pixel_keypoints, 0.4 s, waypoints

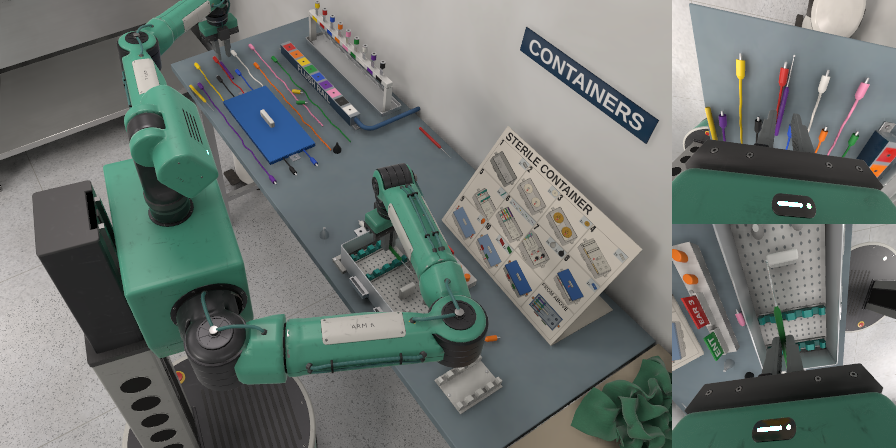R 122 45 1481, 1 64 77, -85 41 -33, 8. L -360 -544 2018, 1 64 77, 85 -41 33, 22. Base. Camera 1274, 0 -63 -77

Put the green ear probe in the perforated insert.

R551475506552522505544527506 L382196499393242499381248499 B500500500
